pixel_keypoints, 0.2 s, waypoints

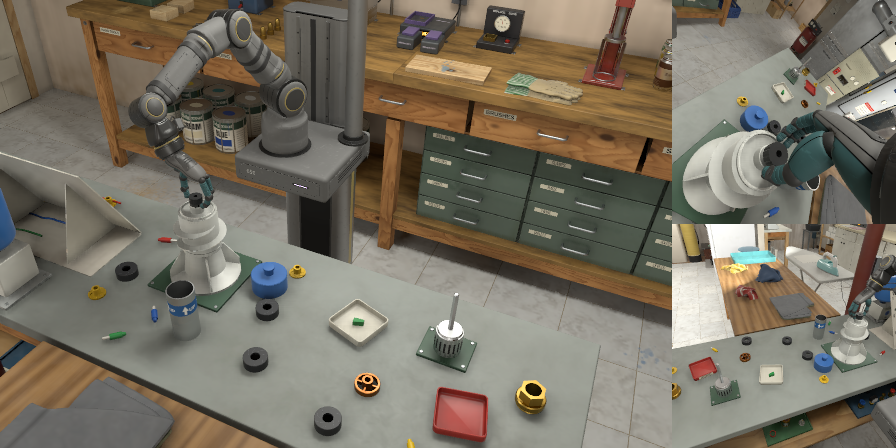R -313 -58 1388, -10 77 63, 86 38 -34, 38, tips 14 14 105, 20 65 105, 6 65 105. Base. Camera 1014, 2 -80 -60

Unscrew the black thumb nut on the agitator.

R354395498356447509363473491t500500500i500500500m500500500 B500500500
